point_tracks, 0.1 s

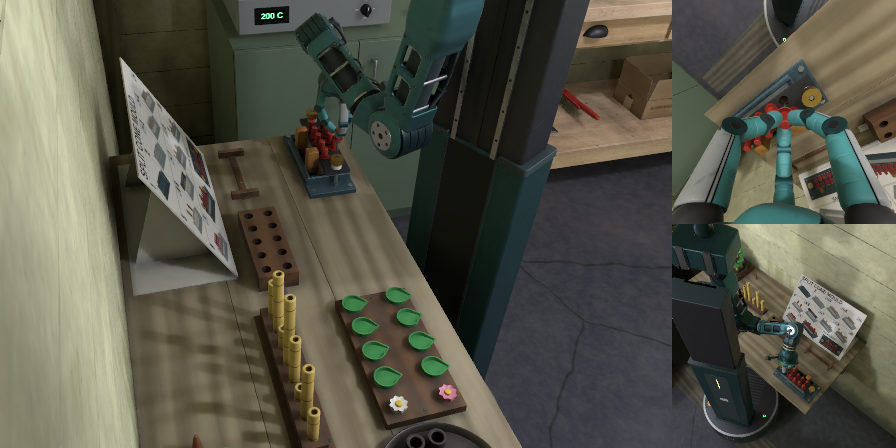R 5 -207 1481, -5 77 64, -77 38 -52, 8, tips 0 -11 152, 12 7 152, -11 6 152. Base. Camera 1741, 6 -77 -64
0: (340.5, 77.1, 1.404)
1: (342.4, 125.3, 1.488)
2: (332.4, 129.3, 1.473)
3: (0.000, -0.011, 0.152)
4: (0.012, 0.007, 0.152)
5: (-0.011, 0.006, 0.152)
base: (0.000, 0.000, 0.000)

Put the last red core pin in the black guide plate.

0: (340.8, 81.0, 1.410)
1: (341.2, 129.3, 1.492)
2: (334.1, 132.2, 1.481)
3: (0.000, -0.004, 0.148)
4: (0.002, 0.001, 0.146)
5: (-0.001, 0.001, 0.146)
